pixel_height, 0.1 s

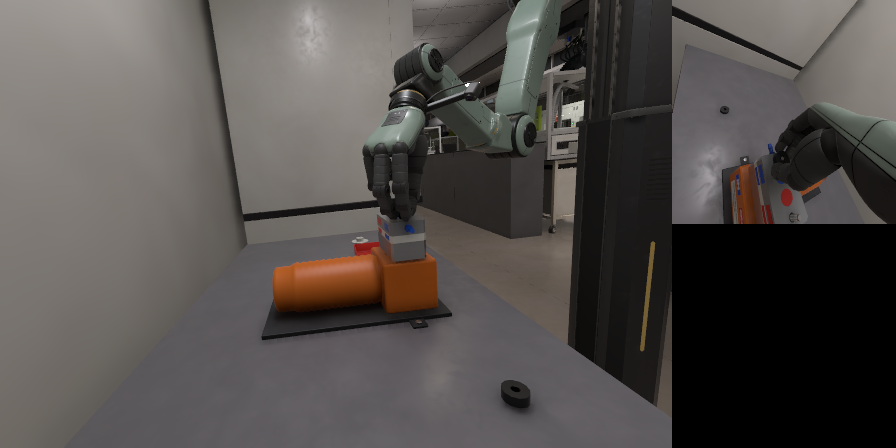R 104 77 487, 0 100 1, -62 1 -79, 17, tips 20 38 148, 30 75 149, 8 75 149, -13 50 70. Camera 260, -2 19 98, 100 10 0

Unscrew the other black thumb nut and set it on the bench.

R403206183499464499485t501522492i498488496m499490495r500501498
